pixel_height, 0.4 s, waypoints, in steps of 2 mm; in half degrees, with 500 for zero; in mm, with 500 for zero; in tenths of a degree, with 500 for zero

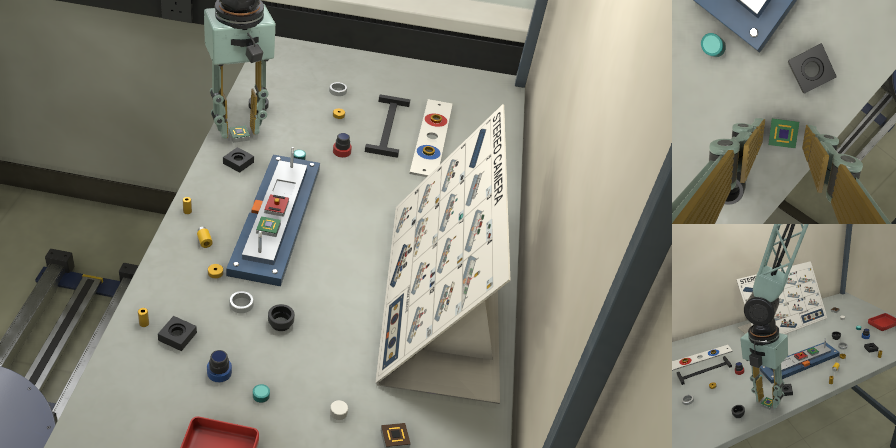R -121 1014 1417, 0 100 0, -95 0 -32, 52. Base. Camera 1851, 5 67 74, 100 -8 0

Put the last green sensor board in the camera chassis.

R238124415500500500500 B500500500
